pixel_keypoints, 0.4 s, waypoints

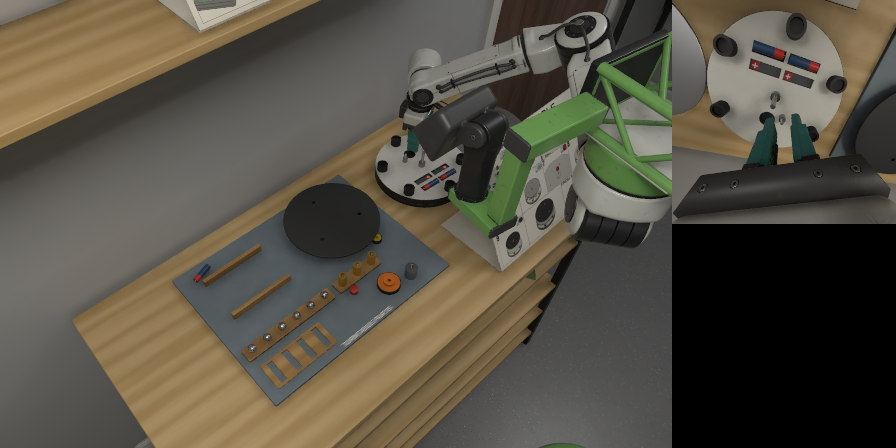R 204 -209 1472, 1 63 78, -42 71 -57, 22. Base. Camera 1120, -1 -63 -77

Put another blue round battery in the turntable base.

R549349472551397472541409474 B500500500
